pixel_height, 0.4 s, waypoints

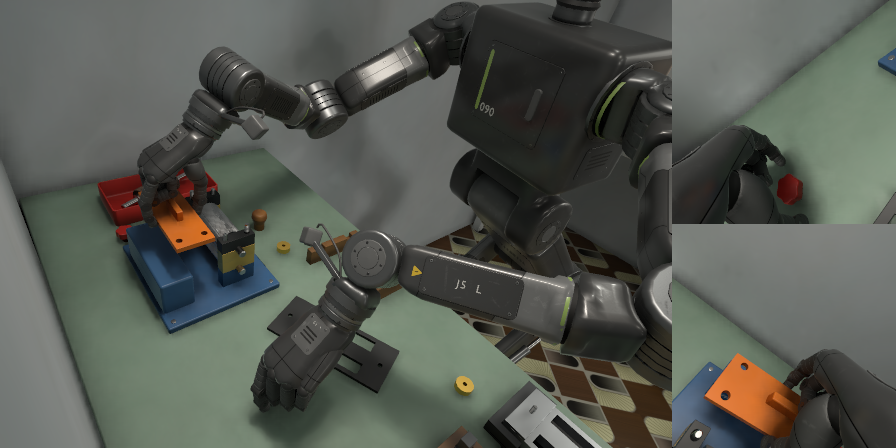R -193 410 526, -1 100 -1, -78 -1 -62, 34, tips 15 13 124, 15 80 125, 6 44 66, -9 40 58, -21 40 53. L 9 521 316, 0 100 0, 75 0 66, 38, tips 15 -10 125, 15 -83 125, 6 -43 74, -10 -40 66, -21 -39 60. Base. Camera 544, 9 60 80, 99 -14 0

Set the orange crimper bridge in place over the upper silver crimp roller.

R215197143500501499485t501522496i502477496m500501497r499502498l500501499 L287387024t500500500i500501500m500500500r500500500l500499500
